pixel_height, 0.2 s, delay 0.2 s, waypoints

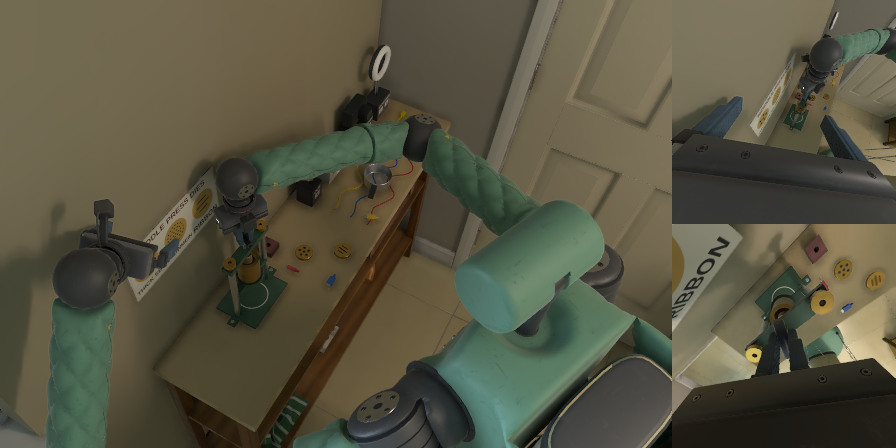R -173 1200 866, -1 100 0, 84 0 55, 13. L -311 907 651, 10 60 79, 97 11 -21, 110. Camera 1467, 3 80 60, 100 -3 0

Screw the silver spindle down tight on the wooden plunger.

R243237268500504500527 L139236560500500500500
